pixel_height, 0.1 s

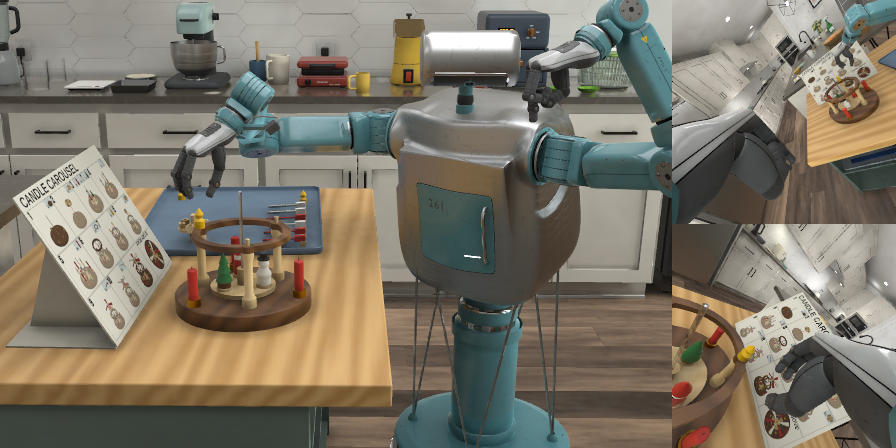R -269 426 1598, -15 99 -5, -78 -15 -61, 33, tips 15 23 124, 24 71 126, 6 71 125. L 335 246 1410, -24 97 -10, 89 26 38, 0, tips 21 -44 80, 17 -47 124, 6 -43 74. Base. Camera 626, 0 30 96, 100 0 0

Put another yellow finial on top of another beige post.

R196186190501515497499t500500500m500501500 L534115381t501499501i499499501m500500500 B500500500
